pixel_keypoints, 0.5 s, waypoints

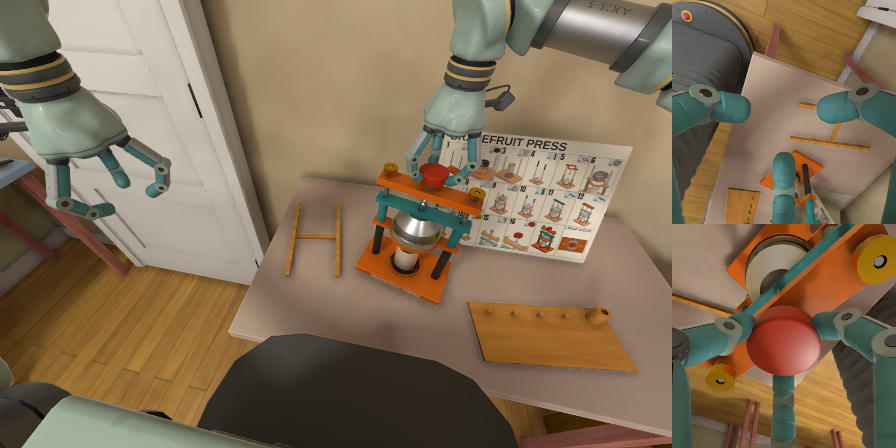R 177 -93 480, -2 68 73, -18 72 -67, 45, tips 0 -31 146, 26 15 146, -27 15 145. L -301 -39 392, 0 68 74, -63 -57 53, 50, tips 0 33 133, 28 -16 134, -28 -16 134. Base. Camera 600, 0 -68 -73

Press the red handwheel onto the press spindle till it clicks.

R619326509595413496597437520t500530485i465479477m536479477 L236341499290440502302479496t500500500i500500500m500500500 B500500500
